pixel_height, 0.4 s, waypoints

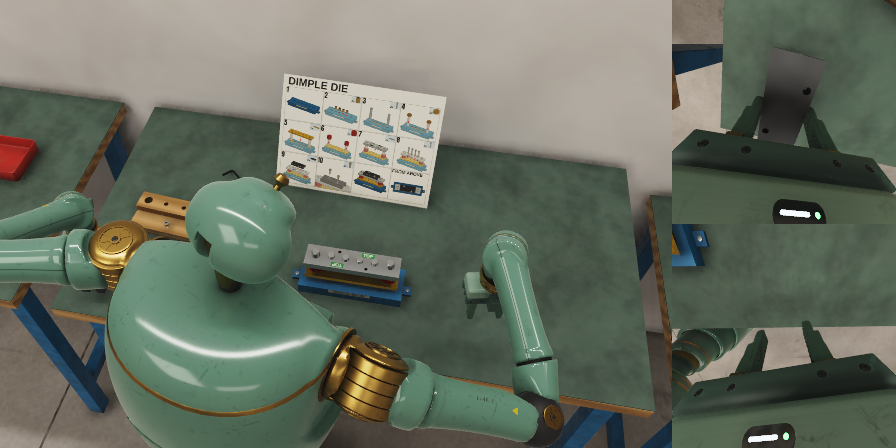R 313 1181 677, 0 100 0, 100 0 3, 49. L -563 1296 871, 0 100 0, 99 0 -10, 56. Base. Camera 1352, 0 79 61, 100 0 0

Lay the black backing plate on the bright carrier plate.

R484311171500500500500 L154239114500461500490 B500500500
